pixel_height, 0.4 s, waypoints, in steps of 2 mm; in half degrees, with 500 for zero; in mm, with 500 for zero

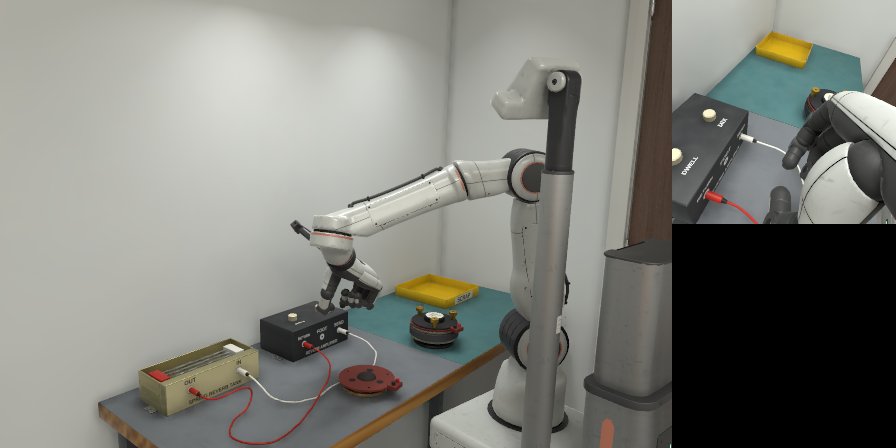R 4 482 1329, -27 93 27, 70 0 72, 11, tips 24 43 154, 25 90 157, 9 62 105, -14 57 94, -30 56 85. Camera 1489, 0 20 98, 100 -1 0

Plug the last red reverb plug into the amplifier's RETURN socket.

R347302517500501499501t500500500i501500500m500501500r500501499l500500500
